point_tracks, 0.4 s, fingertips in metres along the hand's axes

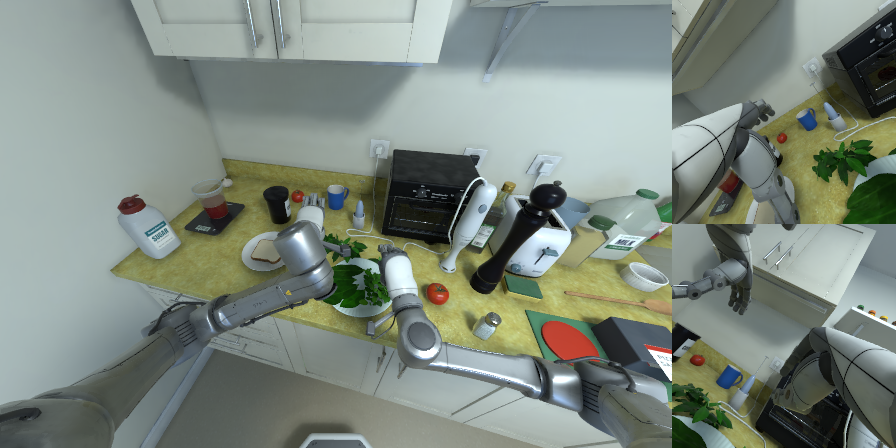R 125 92 621, -7 -16 98, -5 -99 -17, 12, tips 15 31 134, 16 71 135, 7 47 80, -11 43 71. L -50 26 638, 0 41 91, 0 91 -41, 104, tips 6 39 115, 25 -143 112, 7 -142 112, -11 -143 109. Base. Head 0 41. Camera 656, 0 -75 -66
0: (394.4, 272.4, 0.503)
1: (380.0, 261.6, 0.624)
2: (379.9, 250.4, 0.618)
3 thumb: (0.015, 0.031, 0.134)
4 index: (0.016, 0.071, 0.135)
5 middle: (0.007, 0.047, 0.080)
6 ring: (-0.011, 0.043, 0.071)
10: (313.7, 213.0, 0.529)
11: (316.5, 253.1, 0.612)
12: (318.0, 212.8, 0.663)
13 thumb: (0.006, 0.039, 0.115)
14 index: (0.025, -0.143, 0.112)
15 middle: (0.007, -0.142, 0.112)
16 ring: (-0.011, -0.143, 0.109)
base: (0.000, 0.000, 0.000)
head: (0.002, 0.721)

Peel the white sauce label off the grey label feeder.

0: (394.4, 272.3, 0.504)
1: (380.0, 261.5, 0.624)
2: (379.8, 250.3, 0.619)
3 thumb: (0.016, 0.030, 0.135)
4 index: (0.017, 0.071, 0.136)
5 middle: (0.007, 0.047, 0.081)
6 ring: (-0.011, 0.043, 0.072)
10: (313.8, 212.9, 0.529)
11: (316.6, 253.0, 0.613)
12: (318.0, 212.7, 0.664)
13 thumb: (0.006, 0.039, 0.114)
16 ring: (-0.011, -0.143, 0.108)
base: (-0.052, -0.118, -0.054)
